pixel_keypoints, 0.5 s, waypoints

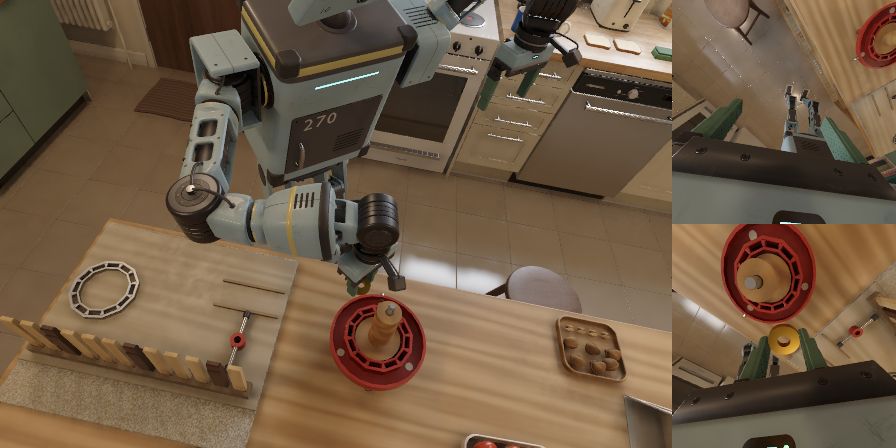R 51 121 832, -9 61 79, -73 50 -46, 40. L 363 -275 874, -9 61 79, -86 35 -36, 110. Base. Camera 986, 9 -61 -79

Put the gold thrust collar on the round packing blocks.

R555550465551587468536611470 L691231500643320500686299500 B500500500
